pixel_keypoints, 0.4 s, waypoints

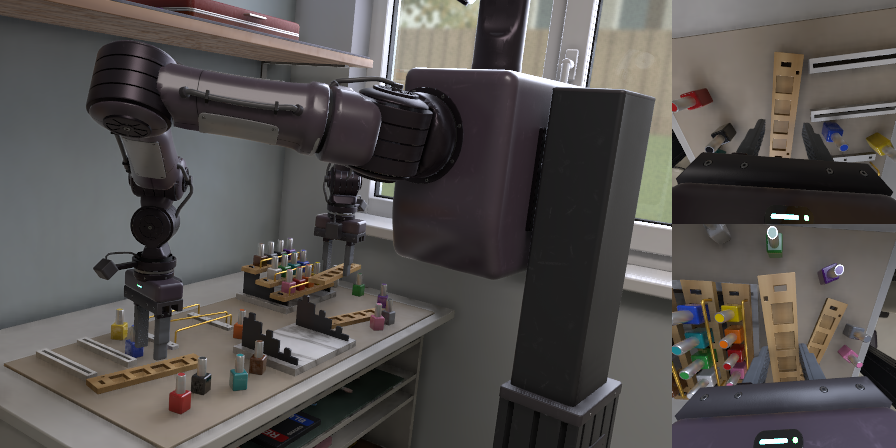R 1 104 1474, -9 98 18, 90 15 -42, 41. L -308 202 1049, -9 98 18, -70 -19 69, 52. Base. Camera 470, 9 -98 -18

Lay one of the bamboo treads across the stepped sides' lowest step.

R502490465486567457509569476 L318576500 B500500500
